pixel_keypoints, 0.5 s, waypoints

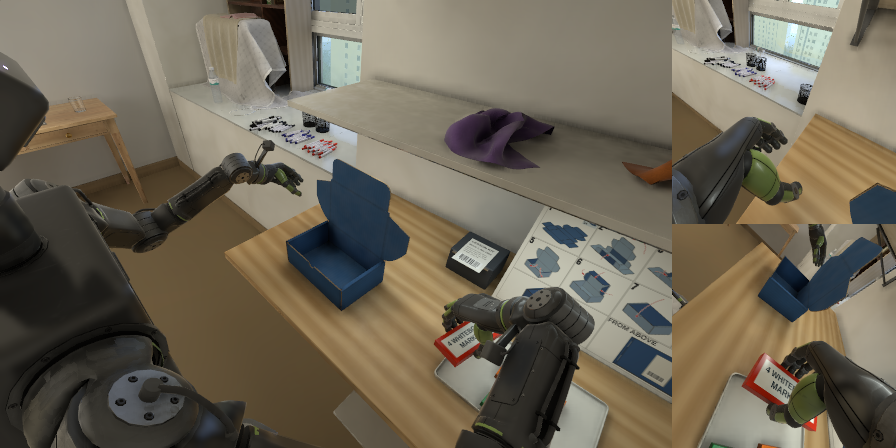R 258 232 631, 7 77 64, -52 -52 68, 53, tips 15 13 124, 21 80 126, 4 81 125, -12 81 122, -27 77 109. L -121 -121 1003, 72 52 47, 7 61 -79, 60, tips 15 -9 124, 21 -84 126, 4 -84 125, -13 -85 121, -28 -87 109. Base. Camera 1518, 1 -79 -61

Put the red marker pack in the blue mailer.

R576563560573641550570608541t500510499i500494499m500496499r500498500l500500500 L431409500461451504462434497t500500500i500500500m500500500r500500500l500501500 B499500500
